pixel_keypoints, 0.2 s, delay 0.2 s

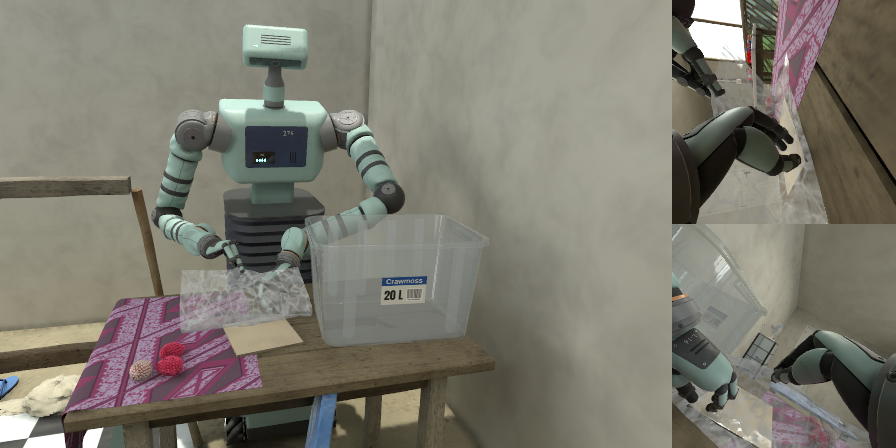R -235 113 1112, 58 74 -34, 27 -57 -78, 0, tips 12 36 105, 14 45 106, 5 38 53. L -152 210 1130, 22 89 -39, 82 4 57, 16, tips 13 -25 104, 18 -53 105, 4 -53 105. Camera 1109, 2 -97 -24

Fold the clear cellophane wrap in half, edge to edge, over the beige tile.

R381513500404572502406564497t503515494i503485494m500500500 L432563498444630496434631500t500496500i500503500m500502499
